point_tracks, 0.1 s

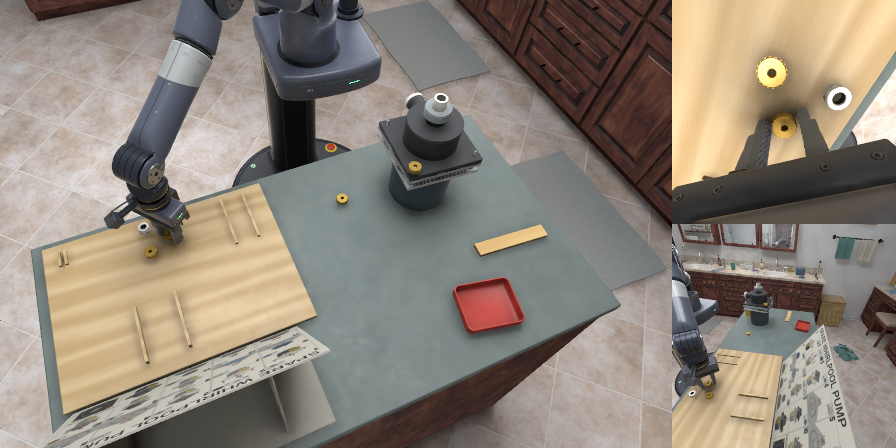R -356 20 1061, -4 55 83, -88 -41 23, 34. Base. Camera 1782, 3 -55 -83
0: (153.8, 199.3, 0.961)
1: (179.0, 237.6, 1.055)
2: (158.7, 227.3, 1.067)
base: (0.000, 0.000, 0.000)

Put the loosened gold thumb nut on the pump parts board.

0: (153.7, 199.2, 0.961)
1: (180.6, 238.3, 1.054)
2: (157.1, 226.4, 1.068)
base: (0.000, 0.000, 0.001)
